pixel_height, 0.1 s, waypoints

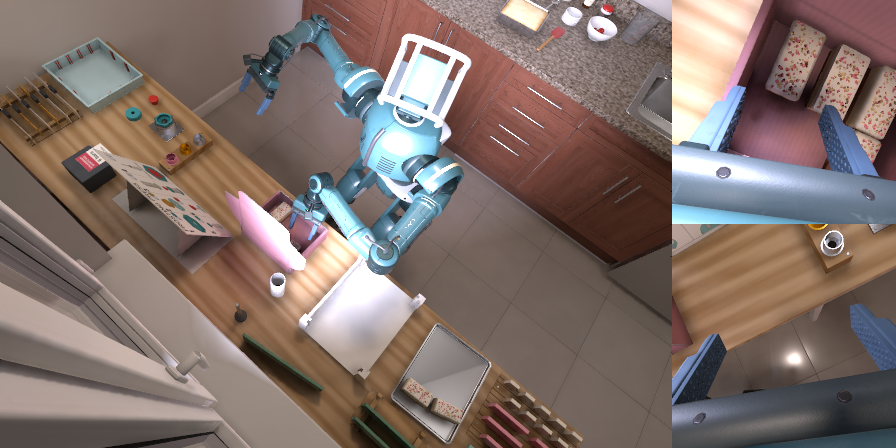R -146 1086 1003, -45 83 -32, -57 0 82, 110. L 52 1239 585, -23 89 -39, -88 -2 47, 66. Base. Camera 1357, 12 89 44, 99 -14 0

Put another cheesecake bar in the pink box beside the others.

R250099272500499500500 L312250121501482499500 B500500500
